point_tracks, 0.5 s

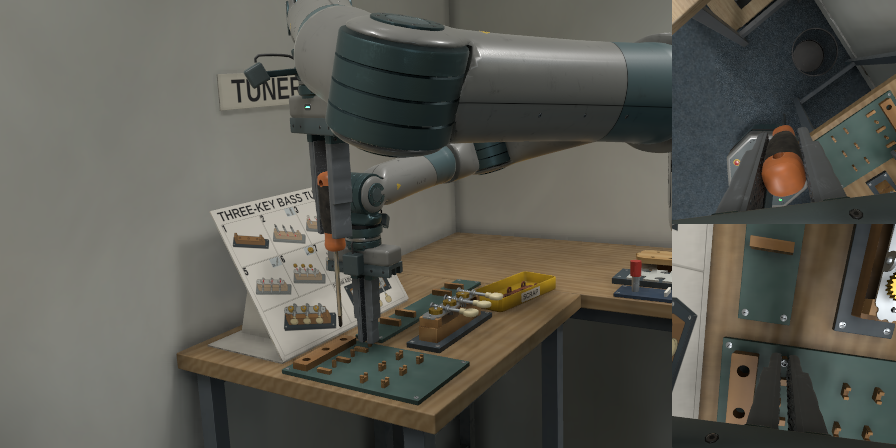R 59 200 1316, 6 98 19, 81 6 -58, 8. L -2 2 930, 7 98 19, -44 -14 89, 33. Base. Camera 475, -6 -98 -19
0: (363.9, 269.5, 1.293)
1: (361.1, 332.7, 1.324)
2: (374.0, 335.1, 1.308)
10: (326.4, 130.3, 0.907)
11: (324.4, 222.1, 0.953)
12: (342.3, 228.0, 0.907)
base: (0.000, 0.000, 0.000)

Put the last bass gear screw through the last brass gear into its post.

0: (375.4, 243.4, 1.299)
1: (374.1, 307.3, 1.328)
2: (383.5, 308.8, 1.316)
10: (326.5, 130.0, 0.908)
11: (326.0, 222.4, 0.949)
12: (340.6, 227.1, 0.911)
